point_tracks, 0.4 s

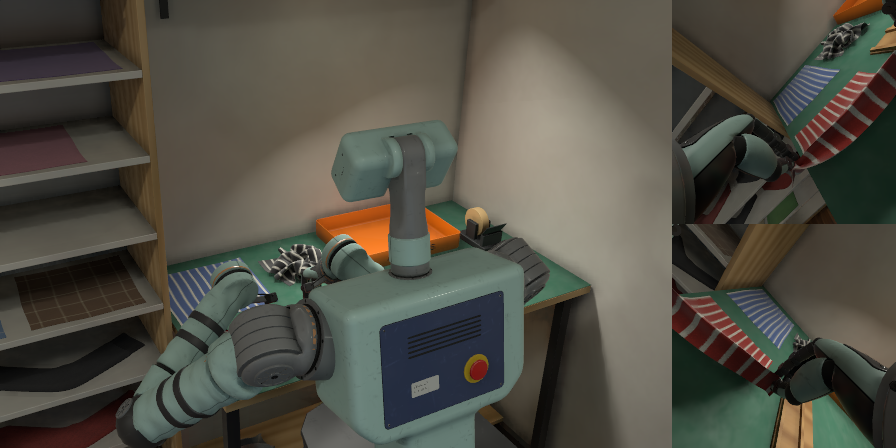R -53 172 1667, -7 85 52, -48 -48 73, 0, tips 13 35 103, 17 46 104, 3 44 105. L -236 215 1575, -7 85 52, 48 48 -73, 0, tips 10 -36 102, 18 -38 104, 7 -45 106. Base. Camera 1013, 2 -90 -44
0: (313.7, 256.0, 1.605)
1: (312.8, 304.1, 1.660)
2: (308.6, 299.0, 1.674)
3: (0.013, 0.035, 0.103)
4: (0.017, 0.046, 0.104)
5: (0.003, 0.044, 0.105)
10: (220.7, 279.5, 1.513)
11: (222.8, 329.6, 1.567)
12: (219.3, 323.9, 1.582)
13: (0.010, -0.036, 0.102)
14: (0.018, -0.038, 0.104)
15: (0.007, -0.045, 0.106)
base: (0.000, 0.000, 0.000)

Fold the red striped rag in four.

0: (312.4, 238.7, 1.593)
1: (310.0, 286.0, 1.653)
2: (305.9, 280.6, 1.667)
3: (0.014, 0.044, 0.099)
4: (0.017, 0.039, 0.101)
5: (0.004, 0.041, 0.103)
10: (218.2, 260.3, 1.501)
11: (219.5, 309.8, 1.560)
12: (216.0, 303.9, 1.575)
13: (0.016, -0.057, 0.092)
14: (0.015, -0.023, 0.096)
15: (0.004, -0.032, 0.100)
